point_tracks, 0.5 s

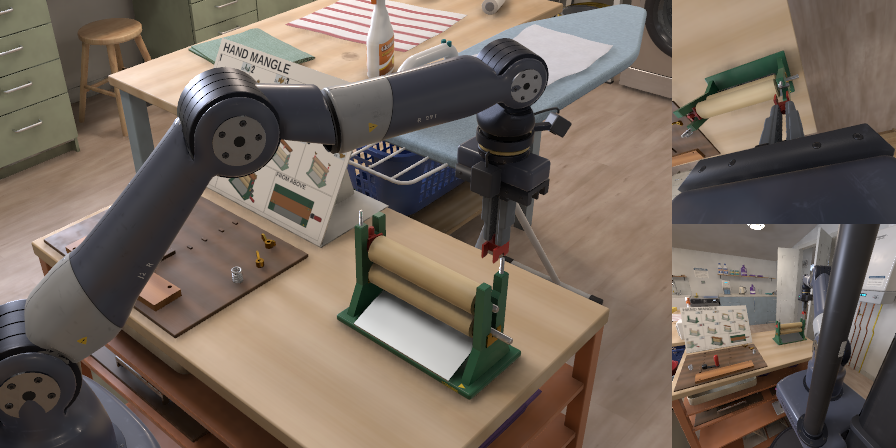R 213 11 1080, 4 84 54, 70 37 -61, 9. Base. Camera 860, -4 -84 -55
0: (502.5, 151.1, 1.015)
1: (486.9, 227.5, 1.089)
2: (504.7, 235.6, 1.071)
base: (0.000, 0.000, 0.000)

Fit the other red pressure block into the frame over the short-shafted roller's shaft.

0: (502.1, 154.7, 1.018)
1: (489.0, 231.9, 1.089)
2: (501.5, 237.6, 1.077)
